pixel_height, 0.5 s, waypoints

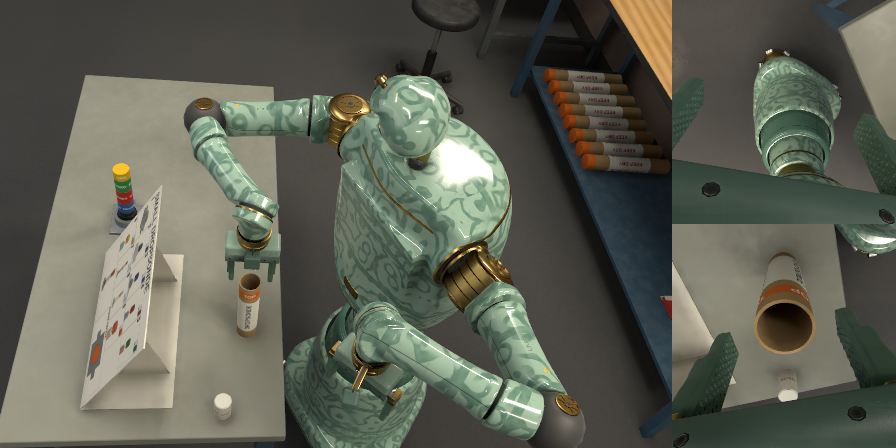R -13 1185 845, 0 100 -1, 100 0 4, 72. L 198 1082 535, 0 100 0, -78 0 62, 110. Base. Camera 1409, 11 76 64, 99 -15 0

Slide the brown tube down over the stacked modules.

R248291160500500502500 L357390327500500500500 B500500500
